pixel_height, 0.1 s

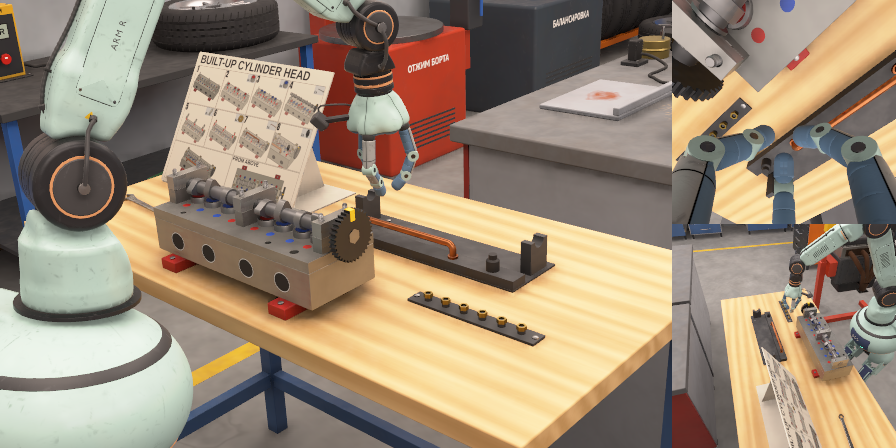R 47 485 1342, 6 100 1, 45 -4 89, 19, tips 0 -18 147, 15 9 146, -15 9 147. Base. Camera 655, -2 38 92, 100 6 0

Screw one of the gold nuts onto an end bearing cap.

R407196160499485503501t500500500i500500500m499500500
